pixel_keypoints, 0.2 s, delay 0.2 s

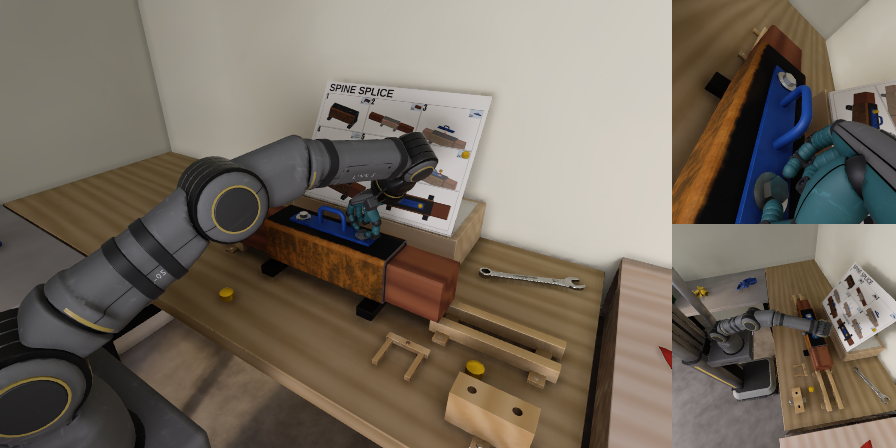R 54 20 780, 2 88 48, -57 -39 72, 13, tips 14 21 90, 14 57 91, 5 37 61. Base. Camera 1348, -2 -88 -48

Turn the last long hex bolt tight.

R527431500530518503522510497t500503500i500497500m500500500 B500500500
